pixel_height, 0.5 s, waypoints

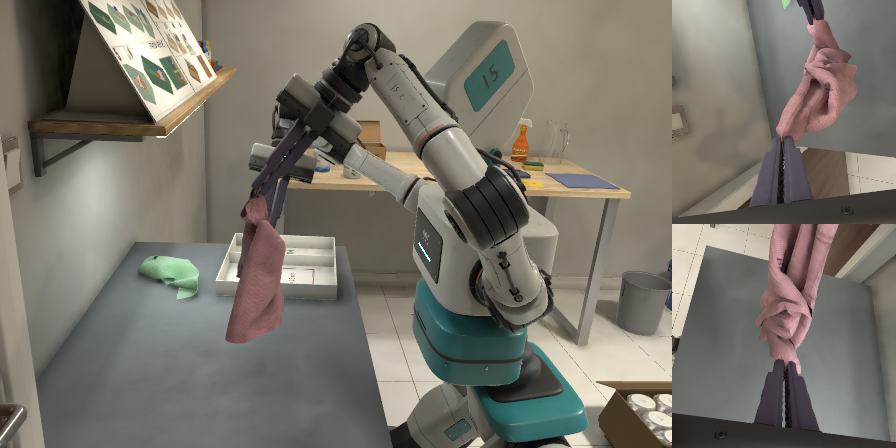R -116 394 1060, -17 87 -46, -98 -19 0, 4. L -102 242 863, -59 80 -3, 80 60 4, 3. Base. Camera 632, 2 33 94, 100 -5 0

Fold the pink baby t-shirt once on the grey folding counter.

R266255204472493482501 L267164417500500508501
